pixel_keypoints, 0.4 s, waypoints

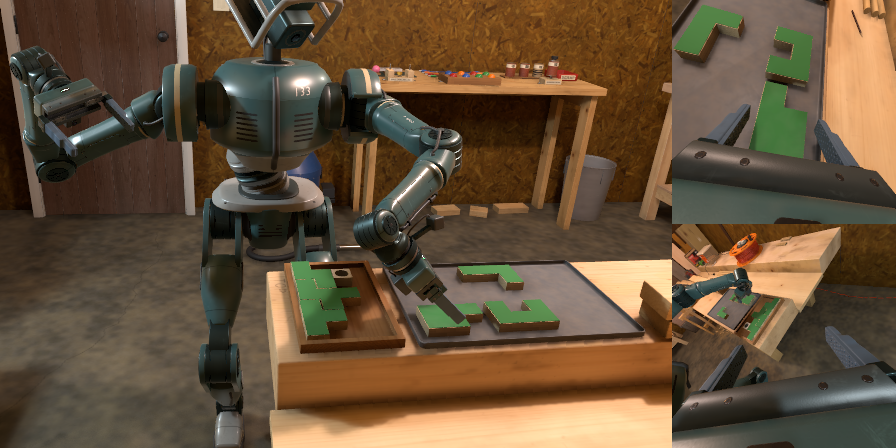R -436 -162 1103, 71 68 -20, -62 46 -63, 110. L 206 143 1096, 66 64 39, 16 39 -91, 90. Base. Camera 602, 5 -92 -39

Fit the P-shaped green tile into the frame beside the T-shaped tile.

L569569507619653507600606506
